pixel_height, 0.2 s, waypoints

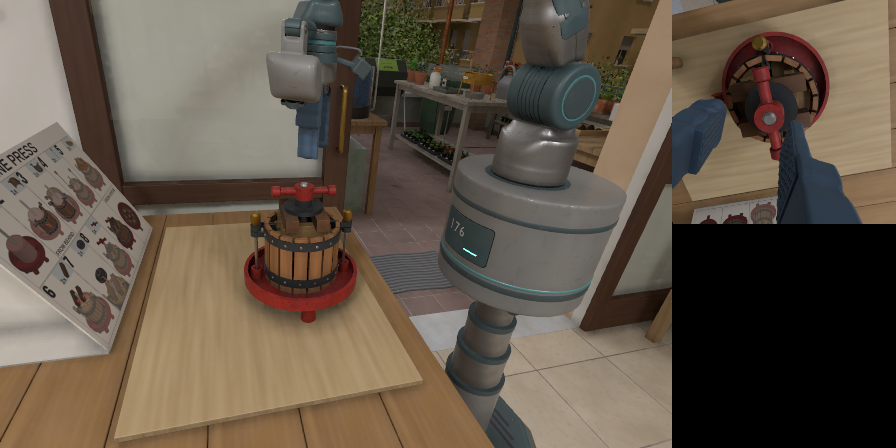R -32 168 605, -1 100 0, -22 0 -97, 46. Base. Camera 466, 3 44 90, 100 -7 0

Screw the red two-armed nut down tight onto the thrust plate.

R341119347500500500500 B500499500
